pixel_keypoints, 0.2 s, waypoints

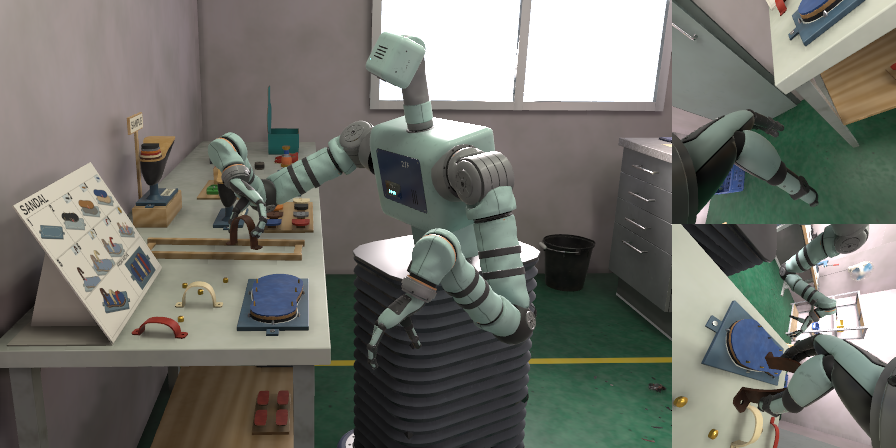R -205 14 1494, -24 95 -20, 88 12 -47, 54, tips 13 6 104, 18 73 105, 3 72 106. L 110 238 1243, 10 94 32, 88 -24 42, 81, tips 13 10 103, 18 -89 104, 3 -90 105. Base. Camera 548, 1 -96 -27

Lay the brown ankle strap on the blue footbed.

R427445473404521466428525475t500504500i500499501m500499500 L553602500580677500535702500 B500500500
